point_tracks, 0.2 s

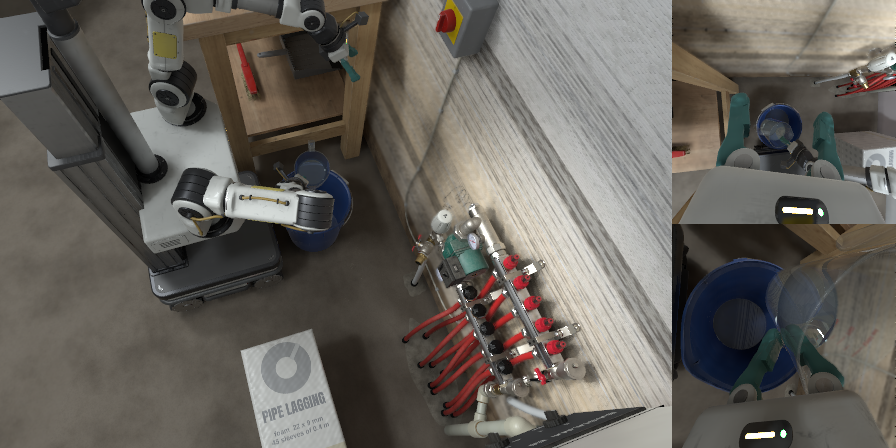R -115 -138 1518, 16 -24 96, 58 -76 -28, 4. L 46 -417 1175, 53 34 78, 5 90 -43, 72. Camera 1705, 4 -43 -90
0: (292.1, 188.2, 1.403)
1: (299.0, 185.1, 1.521)
2: (302.9, 179.6, 1.515)
10: (327.6, 33.1, 1.082)
11: (353.7, 77.0, 1.155)
12: (351.3, 50.7, 1.195)

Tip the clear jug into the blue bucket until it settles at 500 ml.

0: (292.2, 194.6, 1.415)
1: (299.0, 185.1, 1.528)
2: (302.3, 180.7, 1.520)
10: (327.6, 33.1, 1.082)
11: (353.7, 77.1, 1.155)
12: (351.3, 50.7, 1.195)
